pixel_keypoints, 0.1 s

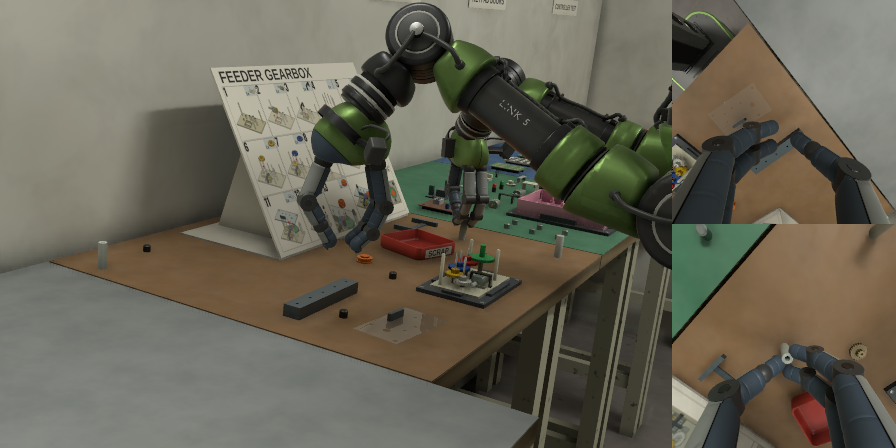R 213 -13 1535, -6 97 23, 36 23 -90, 0, tips 0 -7 145, 12 14 147, -12 5 145. L 8 13 1049, -9 97 24, -97 -2 -26, 13, tips 0 16 145, 12 -14 147, -12 -14 146. Base. Camera 391, 9 -96 -25

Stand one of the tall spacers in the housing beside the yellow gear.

R631371498t500505498i500493498m500500500 L515363500494515501517516499t500500500i500499500m500500500 B500500500
